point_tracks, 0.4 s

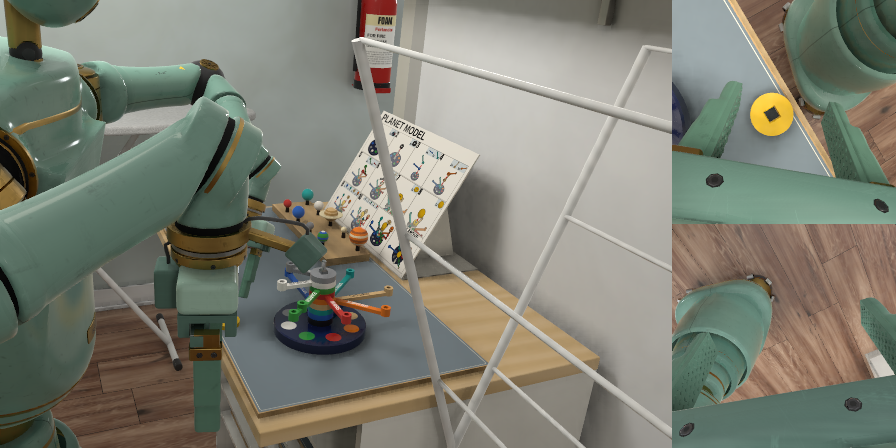R -116 138 607, -7 93 36, 14 37 -92, 110. L -189 105 1124, -23 96 -13, -94 -19 27, 62. Base. Camera 601, 7 -93 -36
0: (208.4, 254.7, 0.564)
1: (210.6, 336.9, 0.667)
2: (206.3, 419.8, 0.548)
10: (241.2, 217.0, 1.139)
11: (202.0, 280.1, 1.135)
12: (245.7, 290.4, 1.112)
base: (0.000, 0.000, 0.000)

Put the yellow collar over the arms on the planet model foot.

0: (208.3, 254.6, 0.564)
1: (210.5, 336.9, 0.667)
2: (206.2, 419.7, 0.547)
10: (240.2, 221.4, 1.143)
11: (201.1, 284.4, 1.138)
12: (244.7, 294.7, 1.116)
